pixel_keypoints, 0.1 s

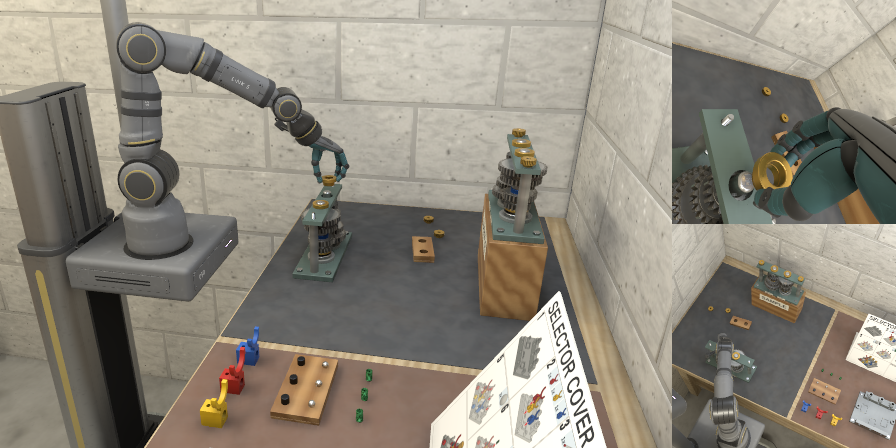R -17 -113 1364, 1 91 41, 92 -17 35, 31, tips 12 17 105, 20 60 106, 5 60 105. Base. Camera 1478, 0 -91 -41

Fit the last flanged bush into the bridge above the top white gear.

R489356502483430504497427501t503530490i498484496m500486495
